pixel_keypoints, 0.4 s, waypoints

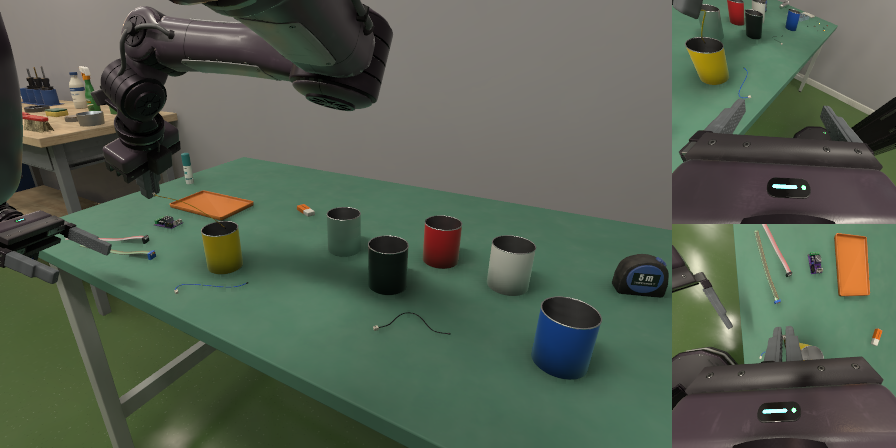R -330 -63 751, -23 60 76, 51 -59 62, 5. L -412 57 677, 92 40 -2, -14 28 -95, 110. Camera 421, -3 -91 -41

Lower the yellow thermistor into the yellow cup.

R332405539332479536340470531 L177508500213576500271532500
